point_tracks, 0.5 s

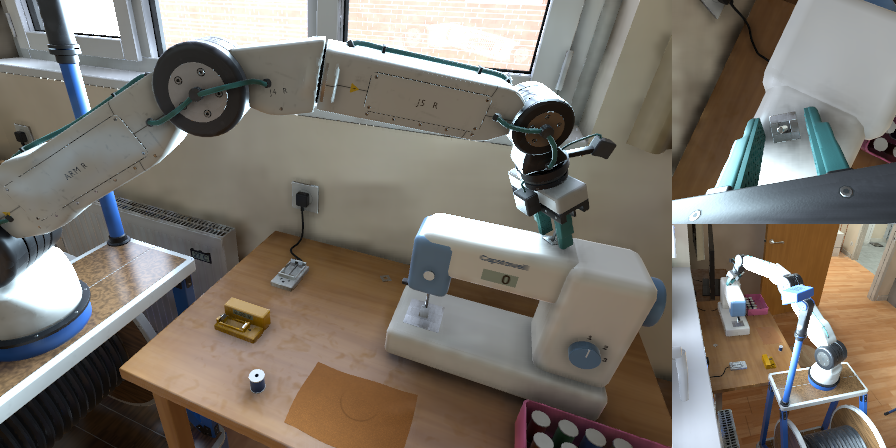R 366 16 643, 44 72 54, 25 48 -84, 36. Camera 611, 4 -87 -49
0: (543.1, 176.3, 0.578)
1: (542.2, 224.4, 0.667)
2: (566.5, 241.3, 0.619)

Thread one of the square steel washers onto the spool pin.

0: (546.1, 163.9, 0.570)
1: (544.6, 214.5, 0.659)
2: (569.6, 230.8, 0.611)
